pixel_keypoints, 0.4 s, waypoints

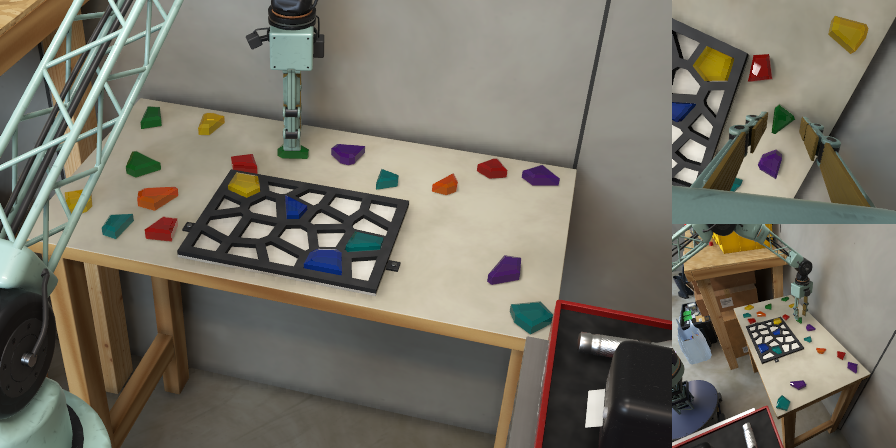R -88 -191 1965, -2 80 60, -1 -60 80, 65. Camera 1935, 2 -80 -60

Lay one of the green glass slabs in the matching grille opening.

R456292506455386507457355504
